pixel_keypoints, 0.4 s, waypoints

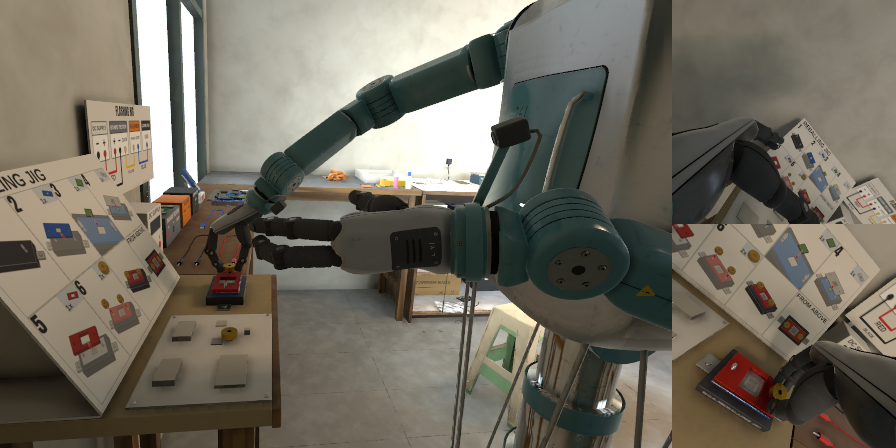R -223 86 836, -6 97 25, -100 -4 -6, 19, tips 15 30 124, 23 64 126, 7 64 125. L -22 -10 398, -62 -22 75, 78 -31 55, 96, tips 15 12 123, 21 -106 124, 4 -106 125. Camera 347, 6 -97 -25

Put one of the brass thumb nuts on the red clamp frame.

R393476500397562489390557510t501509498i499496499m500496499 L567530500
